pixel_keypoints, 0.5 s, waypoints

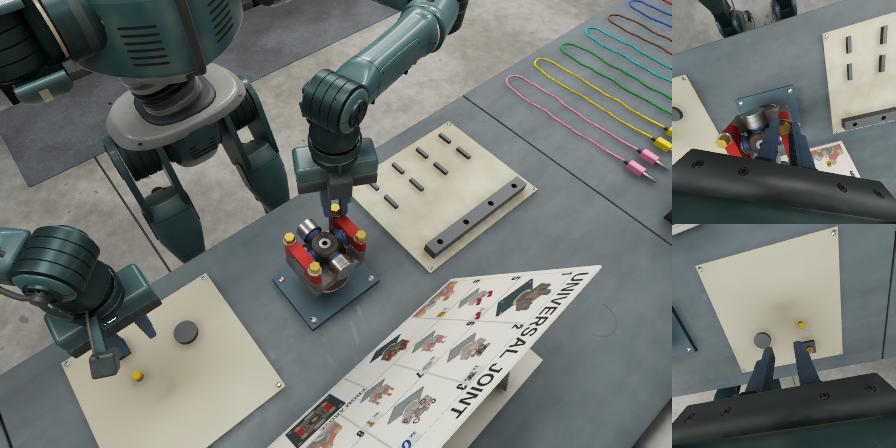R -276 155 613, -1 56 83, -78 52 -36, 27. L -2 -27 696, 0 55 83, 98 -16 10, 14. Base. Camera 716, 1 -55 -83

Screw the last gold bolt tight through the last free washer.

R262614500 L498395499512470500484476498
